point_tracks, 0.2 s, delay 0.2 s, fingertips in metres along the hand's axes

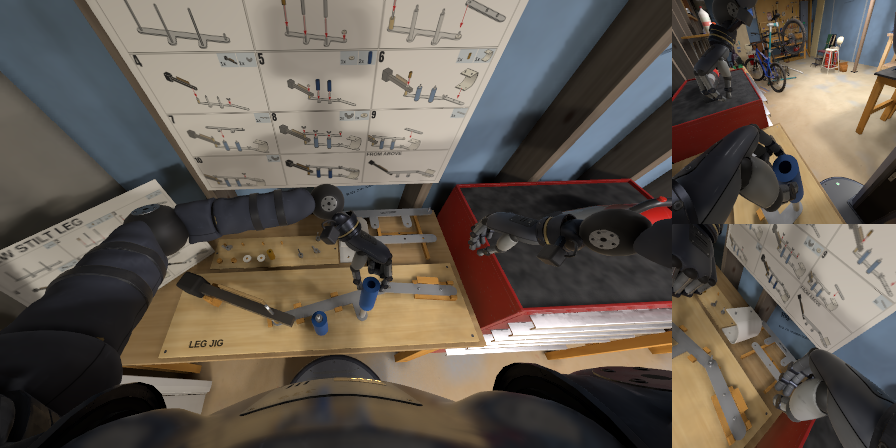R 348 58 546, -9 60 79, -47 -73 50, 3, tips 15 38 125, 21 56 125, 4 56 125, -13 57 122, -28 58 109. L 82 143 516, -1 92 40, -100 -5 9, 19, tips 14 -22 124, 15 -69 125, 6 -45 63, -10 -43 56, -22 -41 51. Base. Camera 725, 0 -59 -80
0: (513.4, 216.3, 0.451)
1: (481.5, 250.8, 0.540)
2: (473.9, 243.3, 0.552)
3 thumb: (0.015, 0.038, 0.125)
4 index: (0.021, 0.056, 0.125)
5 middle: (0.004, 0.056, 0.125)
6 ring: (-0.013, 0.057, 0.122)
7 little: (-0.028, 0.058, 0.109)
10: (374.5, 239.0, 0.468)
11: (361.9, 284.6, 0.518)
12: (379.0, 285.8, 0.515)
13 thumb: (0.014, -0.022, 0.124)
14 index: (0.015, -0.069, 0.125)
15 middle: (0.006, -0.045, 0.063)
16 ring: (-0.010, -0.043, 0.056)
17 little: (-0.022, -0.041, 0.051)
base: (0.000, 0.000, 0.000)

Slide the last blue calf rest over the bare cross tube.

0: (513.5, 216.2, 0.451)
1: (481.6, 250.8, 0.540)
2: (474.1, 243.3, 0.552)
10: (374.8, 245.3, 0.460)
11: (364.9, 288.6, 0.517)
12: (375.5, 289.4, 0.515)
13 thumb: (0.016, -0.044, 0.119)
14 index: (0.018, -0.047, 0.119)
16 ring: (-0.011, -0.043, 0.055)
17 little: (-0.021, -0.041, 0.052)
